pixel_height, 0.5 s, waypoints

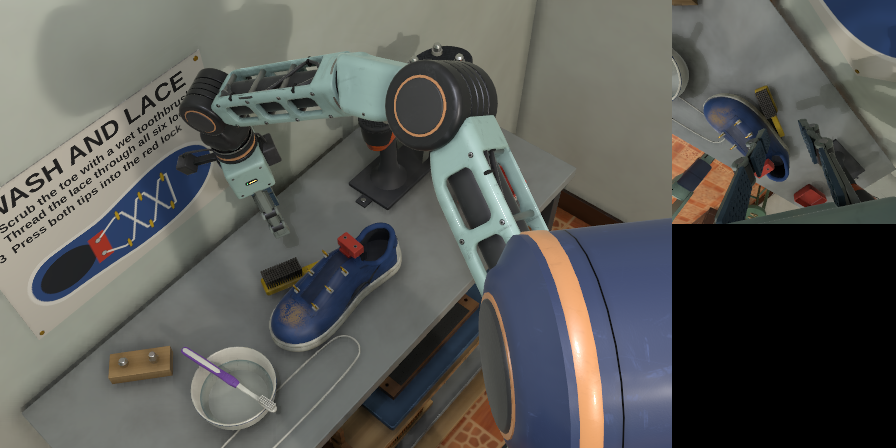R -172 972 777, 16 98 10, -33 -4 94, 49. Base. Camera 1132, -6 79 61, 100 7 0

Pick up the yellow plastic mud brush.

R250262085509491462501 B500500500
